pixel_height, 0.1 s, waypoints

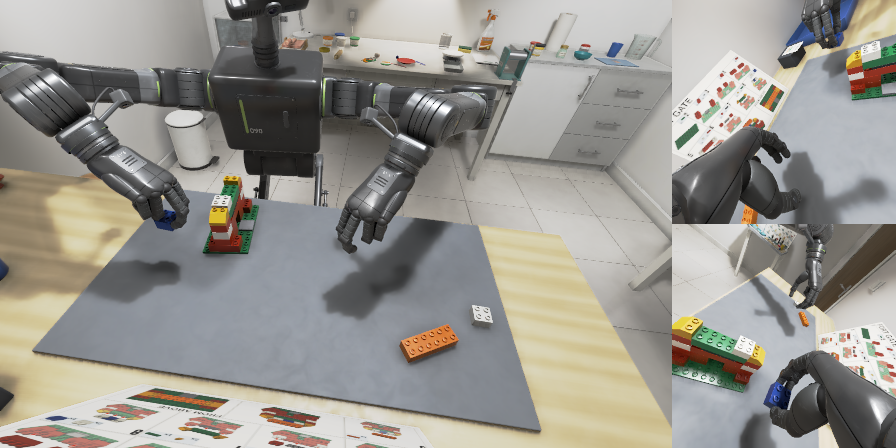R -285 387 424, 0 100 -1, 97 -1 -24, 27, tips 15 26 124, 24 68 125, 6 68 125, -10 43 56, -22 42 51. L 66 393 400, -1 100 1, 71 0 70, 44, tips 15 -17 124, 24 -76 125, 6 -77 125, -10 -41 66, -21 -39 59. Base. Camera 525, 4 68 74, 100 -5 0

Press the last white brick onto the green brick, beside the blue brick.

R189191158501493500486t502513497i499493498m500495498r500500500l501499500 L416265102499468499500t500502500i499500500m500500500r500500500l501500499 B500500500
